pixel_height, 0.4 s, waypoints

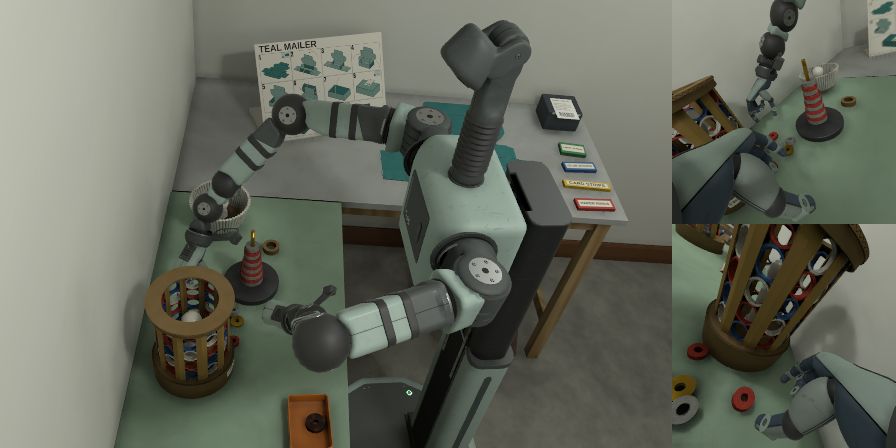R -192 1297 1042, 19 97 -15, -62 0 -78, 31, tips 13 9 105, 12 70 106, 5 37 62, -8 34 55. L 21 1250 944, 19 89 41, 92 -1 -40, 38, tips 13 -5 104, 13 -74 106, 5 -36 62, -8 -34 55. Base. Camera 1368, 8 70 71, 99 -11 0

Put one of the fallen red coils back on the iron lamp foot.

R203309018500500500498t499502500i500498500m500500500r500500500 L283317118500500500501t500500500i500500500m500500499r500500500 B500500500
